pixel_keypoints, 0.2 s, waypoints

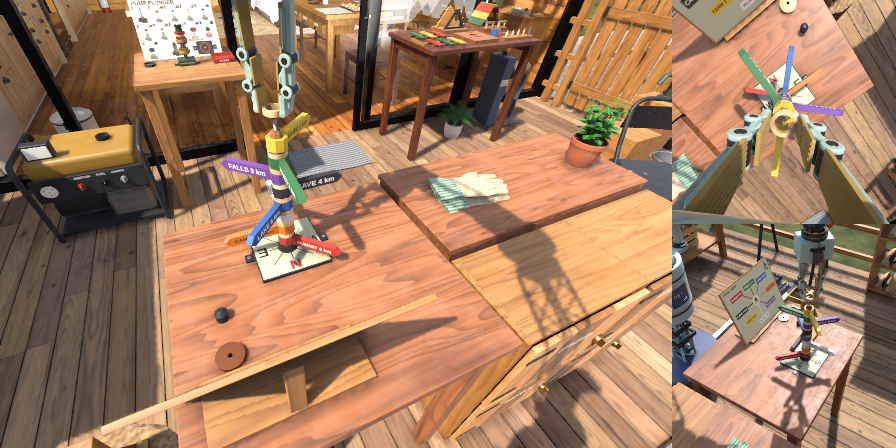R -114 -224 576, -3 74 67, -94 -25 24, 39. Base. Camera 617, 3 -74 -68

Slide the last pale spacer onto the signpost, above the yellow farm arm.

R431222534442333537432330521 B500500500
